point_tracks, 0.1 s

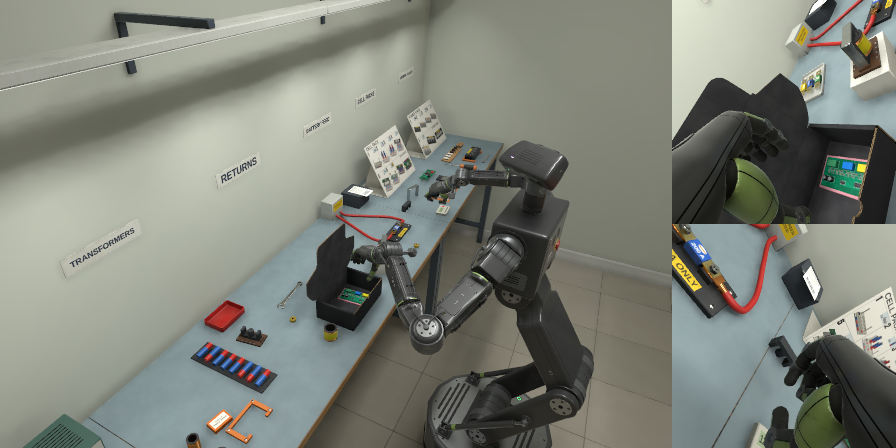R 487 -105 2250, 11 61 78, -91 -25 33, 13, tips 17 27 106, 17 67 108, 7 44 74, -10 40 66, -21 39 60. L 106 162 1656, -25 74 63, 29 67 -68, 64, tips 15 -7 125, 21 -86 126, 4 -86 125, -12 -87 122, -28 -89 109. Base. Camera 1185, -1 -86 -52
0: (436.5, 184.7, 2.156)
1: (438.3, 202.2, 2.244)
2: (431.6, 200.6, 2.255)
3: (0.017, 0.027, 0.106)
4: (0.017, 0.067, 0.108)
5: (0.007, 0.044, 0.074)
6: (-0.010, 0.040, 0.066)
7: (-0.021, 0.039, 0.060)
10: (374.6, 244.5, 1.581)
11: (368.5, 277.0, 1.628)
12: (360.7, 259.7, 1.685)
13: (0.015, -0.007, 0.125)
14: (0.021, -0.086, 0.126)
15: (0.004, -0.086, 0.125)
16: (-0.012, -0.087, 0.122)
17: (-0.028, -0.089, 0.109)
base: (0.000, 0.000, 0.000)

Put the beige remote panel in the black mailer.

0: (436.7, 184.7, 2.156)
1: (438.5, 202.2, 2.244)
2: (431.7, 200.6, 2.255)
3: (0.017, 0.026, 0.107)
4: (0.017, 0.066, 0.108)
7: (-0.021, 0.039, 0.059)
10: (374.9, 244.3, 1.581)
11: (368.8, 276.8, 1.628)
12: (360.9, 259.5, 1.684)
15: (0.004, -0.087, 0.125)
base: (0.006, -0.038, -0.021)
